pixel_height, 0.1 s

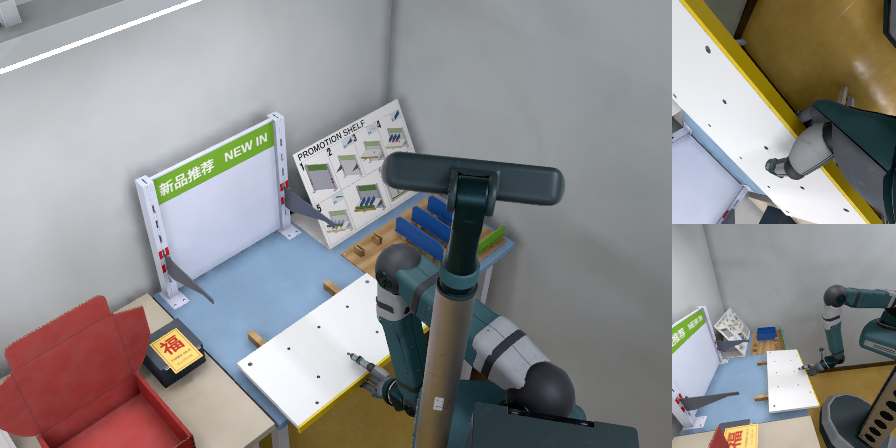R 43 1434 1062, -73 -8 68, 3 99 15, 34, tips 15 22 125, 21 71 125, 4 71 126. Base. Camera 1466, 0 68 74, 100 0 0

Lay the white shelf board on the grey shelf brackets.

R355362033501500500498t500503500i500500500m500497500 B500500500
